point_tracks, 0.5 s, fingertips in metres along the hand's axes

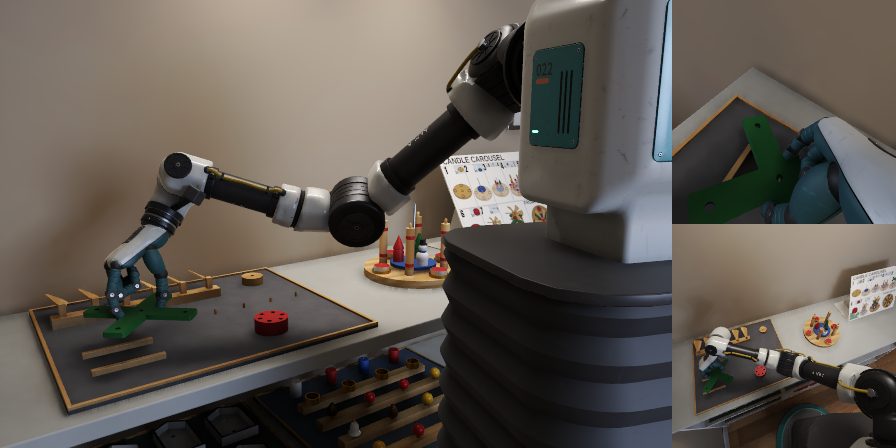R -319 138 877, 15 99 1, -78 12 -62, 32, tips 15 14 124, 15 77 125, 6 44 64, -10 41 57, -22 41 52. Base. Camera 1205, 0 -98 -20
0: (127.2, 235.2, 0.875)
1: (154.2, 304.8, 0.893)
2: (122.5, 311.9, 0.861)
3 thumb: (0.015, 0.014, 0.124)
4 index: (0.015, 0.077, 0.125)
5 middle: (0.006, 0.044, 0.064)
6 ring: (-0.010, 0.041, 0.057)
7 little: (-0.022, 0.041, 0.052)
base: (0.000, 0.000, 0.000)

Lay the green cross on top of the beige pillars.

0: (168.3, 178.9, 0.954)
1: (190.5, 243.6, 0.973)
2: (173.1, 247.5, 0.945)
3 thumb: (0.016, 0.029, 0.122)
4 index: (0.017, 0.063, 0.123)
5 middle: (0.006, 0.045, 0.063)
6 ring: (-0.010, 0.043, 0.056)
7 little: (-0.022, 0.042, 0.051)
